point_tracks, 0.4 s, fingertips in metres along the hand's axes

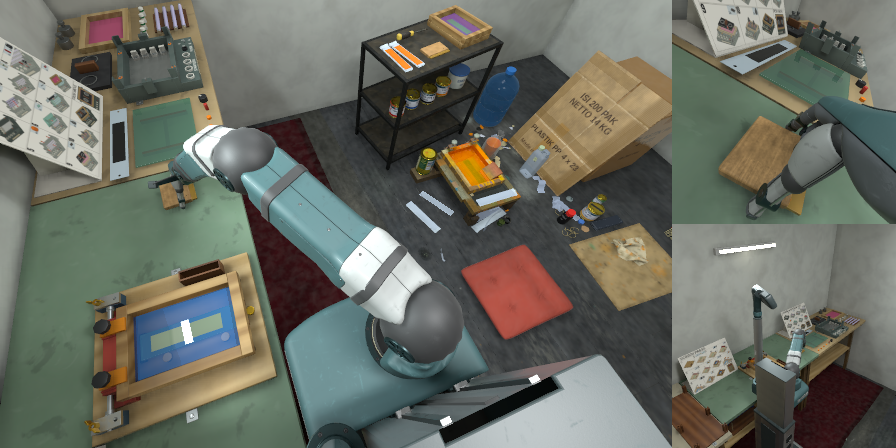R -475 -102 948, -32 60 73, -42 -78 46, 70, tips 15 -12 123, 15 102 125, 6 43 74. Base. Camera 766, 0 -50 -87
0: (175.9, 159.6, 0.860)
1: (180.6, 200.5, 0.927)
2: (175.1, 178.7, 0.968)
3 thumb: (0.015, -0.012, 0.123)
4 index: (0.015, 0.102, 0.125)
5 middle: (0.006, 0.043, 0.074)
base: (0.000, 0.000, 0.000)

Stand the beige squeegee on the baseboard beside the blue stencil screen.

0: (175.8, 159.6, 0.860)
1: (180.3, 199.6, 0.928)
2: (175.2, 179.4, 0.967)
3 thumb: (0.015, -0.005, 0.125)
4 index: (0.015, 0.101, 0.126)
base: (0.000, 0.000, -0.001)
